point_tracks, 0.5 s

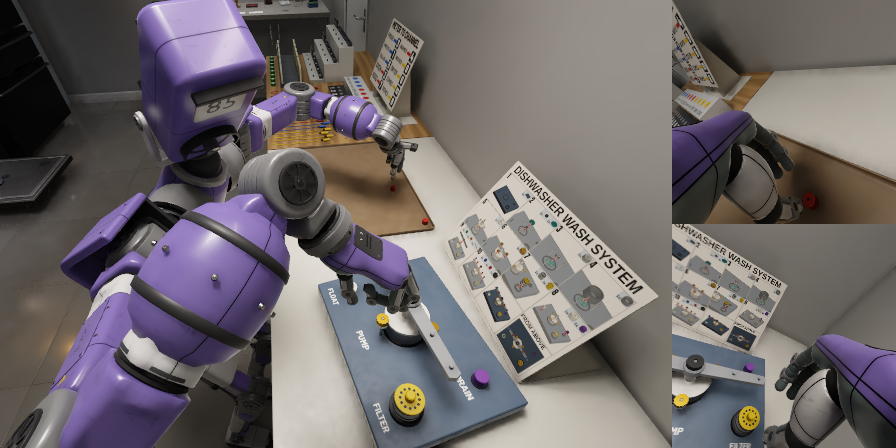R 51 103 482, 0 75 66, 100 6 -8, 39, tips 15 20 125, 24 74 126, 6 74 126, -10 40 66. L 199 -175 1174, 1 75 66, -38 62 -69, 28, tips 15 -25 124, 23 -69 125, 7 -68 125, -10 -40 66. Base. Camera 730, -1 -75 -66
0: (378.8, 234.6, 0.403)
1: (350.6, 296.0, 0.485)
2: (393.6, 299.4, 0.480)
3: (0.015, 0.020, 0.125)
4: (0.024, 0.074, 0.126)
5: (0.006, 0.074, 0.126)
6: (-0.010, 0.040, 0.066)
10: (398.0, 138.5, 1.094)
11: (392.2, 174.7, 1.157)
12: (395.9, 167.3, 1.190)
13: (0.015, -0.025, 0.124)
14: (0.023, -0.069, 0.125)
15: (0.007, -0.068, 0.125)
16: (-0.010, -0.040, 0.066)
base: (0.000, 0.000, 0.000)

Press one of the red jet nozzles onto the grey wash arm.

0: (378.8, 234.7, 0.403)
1: (350.4, 296.0, 0.485)
2: (393.8, 299.4, 0.480)
10: (396.6, 151.7, 1.126)
11: (390.9, 186.2, 1.188)
12: (394.6, 178.7, 1.222)
